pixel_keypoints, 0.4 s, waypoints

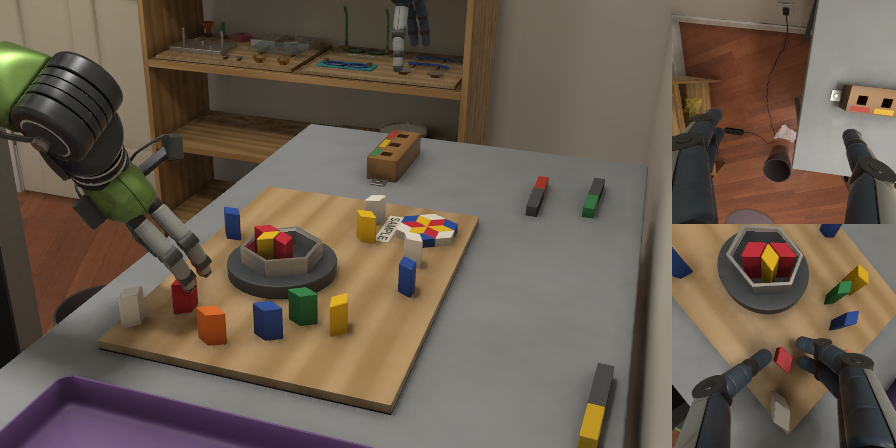R -166 48 892, 50 73 46, 56 14 -82, 26, tips 0 -22 145, 12 21 147, -12 21 146. L 130 -306 1438, 9 88 47, -34 47 -82, 126, tips 0 75 145, 12 -74 147, -12 -74 147. Camera 491, 0 -90 -43

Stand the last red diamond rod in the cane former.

R280450504341567501356577506t500504500i500496500m500497500 L568141500561259500582222500
